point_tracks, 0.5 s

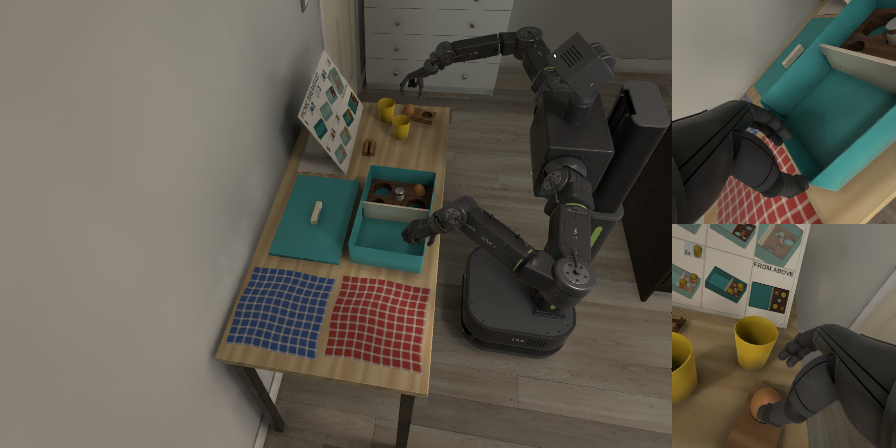R 301 -520 1853, -13 86 49, -86 -35 37, 55, tips 12 6 105, 19 73 106, 5 73 105, -9 34 55, -18 32 50. L 242 49 1337, 8 63 77, 94 22 -27, 44, tips 13 -11 105, 20 -68 105, 6 -68 105, -9 -34 55, -18 -33 49. Base. Camera 1229, -7 -63 -77
0: (416.3, 62.8, 1.794)
1: (418.4, 95.8, 1.839)
2: (401.3, 91.3, 1.867)
3: (0.012, 0.006, 0.105)
4: (0.019, 0.073, 0.106)
5: (0.005, 0.073, 0.105)
6: (-0.009, 0.034, 0.055)
7: (-0.018, 0.032, 0.050)
10: (421.4, 213.1, 1.244)
11: (429.5, 242.5, 1.328)
12: (407.7, 237.4, 1.345)
13: (0.013, -0.011, 0.105)
14: (0.020, -0.068, 0.105)
15: (0.006, -0.068, 0.105)
16: (-0.009, -0.034, 0.055)
17: (-0.018, -0.033, 0.049)
base: (0.000, 0.000, 0.000)

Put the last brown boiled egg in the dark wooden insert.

0: (416.3, 63.7, 1.796)
1: (418.4, 96.7, 1.842)
2: (401.2, 92.2, 1.870)
3: (0.012, 0.005, 0.105)
4: (0.019, 0.073, 0.105)
7: (-0.018, 0.032, 0.049)
10: (421.4, 213.2, 1.244)
11: (429.5, 242.6, 1.328)
12: (407.7, 237.5, 1.345)
